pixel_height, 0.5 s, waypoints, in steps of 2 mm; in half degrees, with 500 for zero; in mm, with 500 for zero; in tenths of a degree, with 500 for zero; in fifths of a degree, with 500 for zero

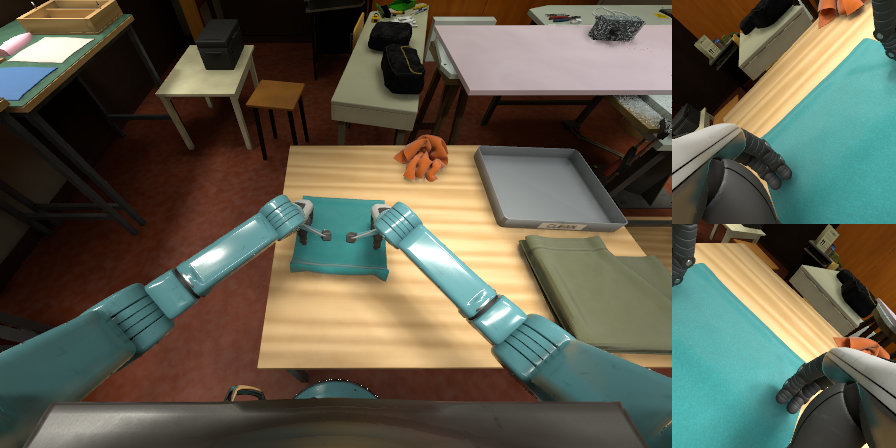R 107 602 386, 0 100 0, 7 0 100, 52, tips 15 14 124, 21 80 125, 4 80 125. L -81 603 400, 0 100 -1, -7 -1 -100, 52, tips 15 -14 124, 21 -80 125, 4 -81 125. Base. Head 0 55. Camera 1353, 0 82 57, 100 0 0

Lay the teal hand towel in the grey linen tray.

R374237367500500500500t500500500i500500500m500499500 L306233367500500500501t500500500i500500500m500500500 E500500
